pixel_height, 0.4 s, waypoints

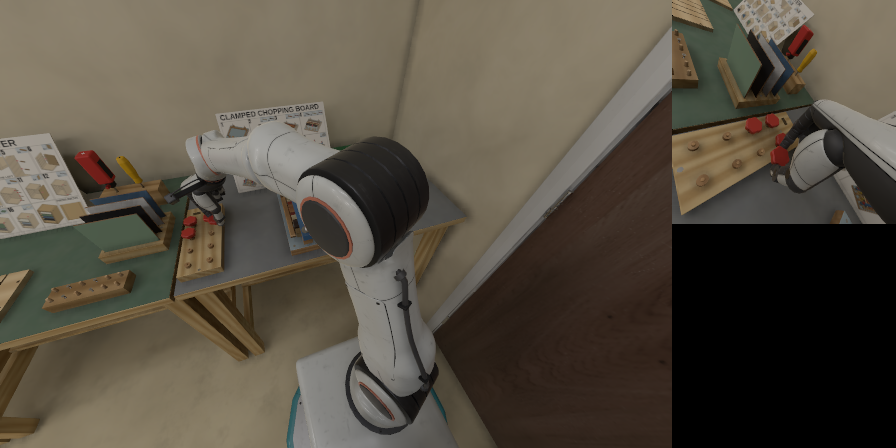R -387 505 503, 0 100 2, -82 -1 58, 17, tips 21 38 176, 21 92 178, 9 62 97, -14 57 87, -29 57 78. Base. Head -19 47. Camera 595, 0 73 68, 100 0 0

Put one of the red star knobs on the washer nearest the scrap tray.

R243202102500497500486t501513497i502489497m500501494r499501495l499501495 B500500500
